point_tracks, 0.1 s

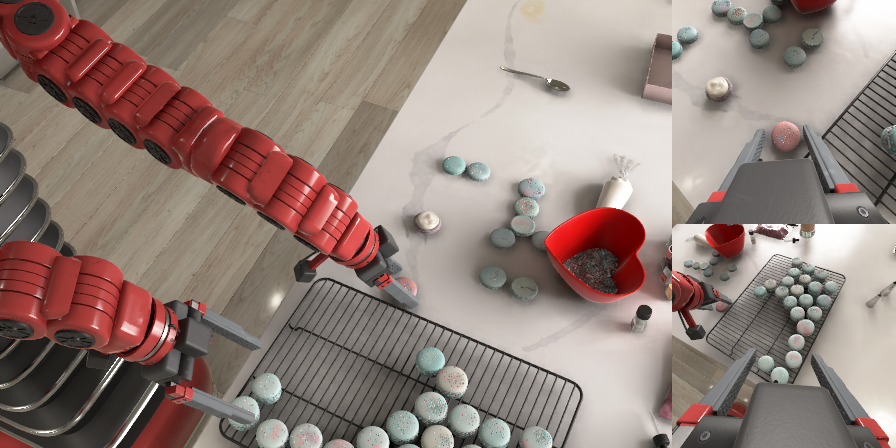R -105 181 937, 61 45 65, -5 84 -53, 80. L 98 89 1187, 49 42 76, 33 72 -61, 55. Camera 988, -3 -64 -77
0: (169.3, 341.7, 0.859)
1: (250.2, 338.2, 0.964)
2: (241.2, 419.0, 0.910)
10: (363.7, 251.5, 1.095)
11: (411.2, 302.7, 1.164)
12: (391.8, 264.0, 1.209)

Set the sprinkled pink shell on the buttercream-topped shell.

0: (169.3, 341.2, 0.859)
1: (250.2, 337.8, 0.964)
2: (241.2, 418.6, 0.910)
10: (364.3, 252.3, 1.096)
11: (411.8, 303.7, 1.165)
12: (392.5, 265.1, 1.211)
